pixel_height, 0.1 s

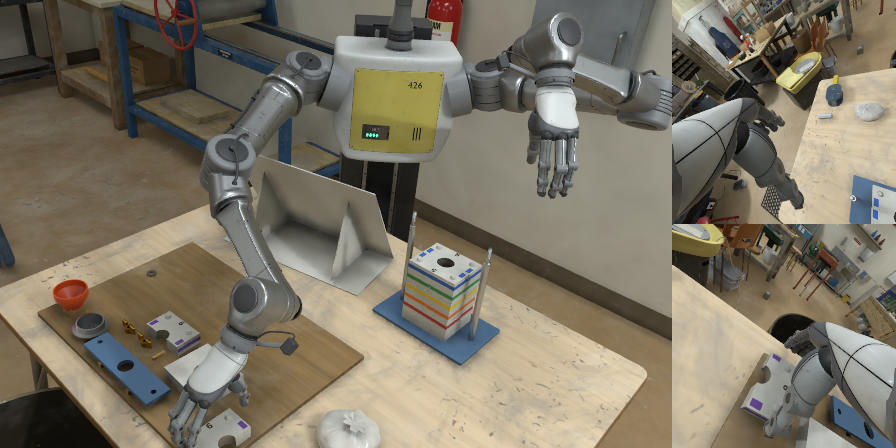R -156 886 757, 0 100 0, -68 0 -73, 104, tips 8 -15 130, 25 117 133, 6 118 133, -11 118 129. L 382 489 999, 0 100 0, -2 0 100, 104, tips 9 10 133, 25 -112 135, 6 -113 135, -11 -113 131. Base. Camera 953, 3 52 85, 100 -6 0

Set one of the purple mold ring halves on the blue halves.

R217427057t500500500i501500500m500499500r500500500 L536172463500500500500 B500500500
